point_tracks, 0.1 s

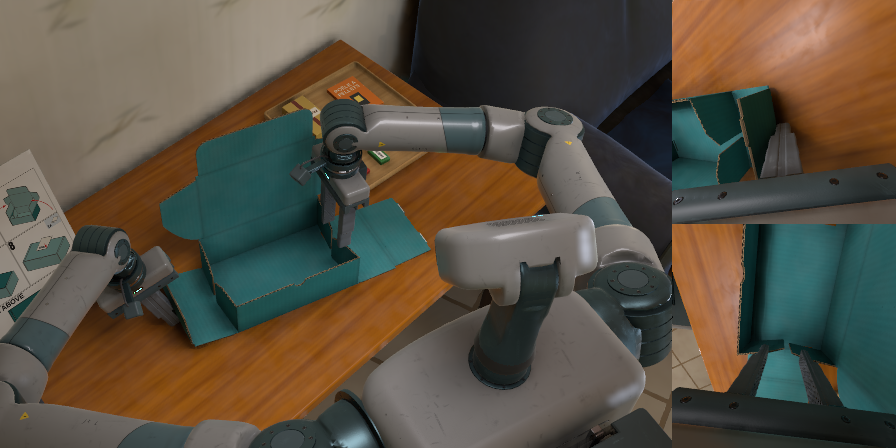R 0 8 1733, -5 64 77, -46 -70 55, 51. L -290 162 1675, 27 48 84, -84 54 -4, 0. Base. Camera 1420, 5 -64 -77
0: (338.1, 183.1, 1.641)
1: (344.1, 241.1, 1.714)
2: (325.9, 213.7, 1.753)
10: (140.1, 286.6, 1.575)
11: (165.2, 318.6, 1.675)
12: (174.8, 312.4, 1.675)
base: (0.000, 0.000, 0.000)

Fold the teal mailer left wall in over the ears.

0: (338.7, 189.7, 1.653)
1: (345.3, 247.7, 1.724)
2: (326.8, 220.0, 1.765)
10: (135.8, 286.8, 1.571)
11: (168.4, 314.6, 1.672)
12: (177.4, 307.8, 1.671)
